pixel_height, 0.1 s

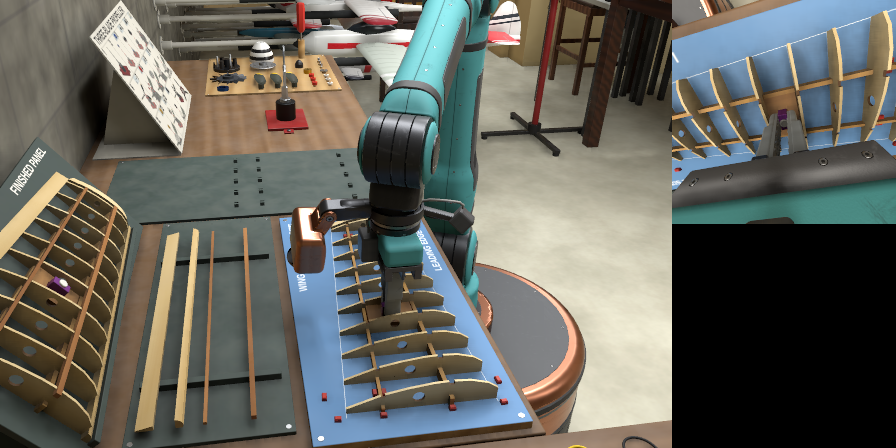R 75 510 695, 0 100 0, 15 0 -99, 11. Camera 538, 0 49 87, 100 0 0

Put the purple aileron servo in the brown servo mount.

R390303027499500500489
